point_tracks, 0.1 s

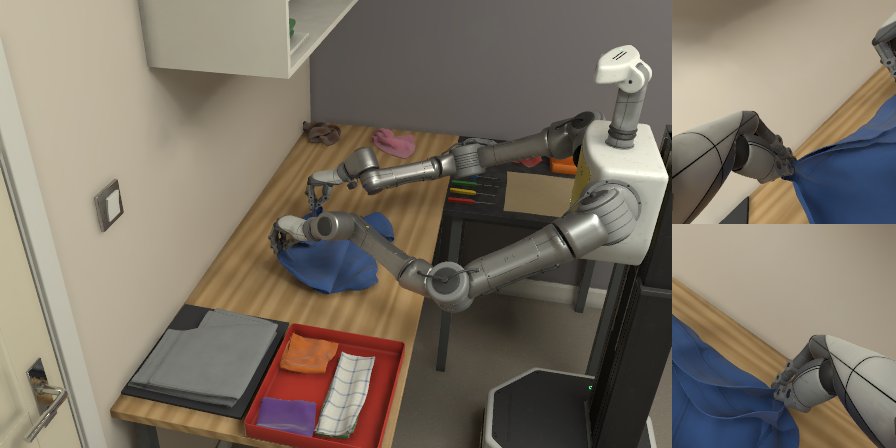R -70 -60 2188, -25 79 57, -93 -35 7, 0, tips 18 45 134, 26 53 135, 4 50 133, -11 49 130. L -152 62 1924, -36 65 67, 76 62 -19, 0, tips 18 -46 135, 27 -56 136, 8 -54 135, -11 -51 132. Base. Camera 1195, 0 -85 -53
0: (322.1, 173.5, 2.120)
1: (316.0, 205.5, 2.187)
2: (310.2, 203.3, 2.189)
3: (0.018, 0.045, 0.134)
4: (0.026, 0.053, 0.135)
5: (0.004, 0.050, 0.133)
6: (-0.011, 0.049, 0.130)
10: (294.9, 217.3, 1.843)
11: (284.0, 247.2, 1.922)
12: (278.7, 242.7, 1.926)
13: (0.018, -0.046, 0.135)
14: (0.027, -0.056, 0.136)
15: (0.008, -0.054, 0.135)
16: (-0.011, -0.051, 0.132)
base: (0.000, 0.000, 0.000)

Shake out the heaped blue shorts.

0: (324.7, 167.5, 2.110)
1: (316.1, 199.1, 2.178)
2: (310.4, 196.6, 2.179)
3: (0.024, 0.086, 0.109)
4: (0.018, 0.027, 0.121)
5: (0.005, 0.041, 0.128)
6: (-0.011, 0.051, 0.131)
10: (297.1, 213.6, 1.837)
11: (284.6, 243.6, 1.915)
12: (279.2, 239.1, 1.917)
13: (0.024, -0.092, 0.108)
14: (0.018, -0.029, 0.122)
15: (0.006, -0.041, 0.128)
16: (-0.011, -0.051, 0.131)
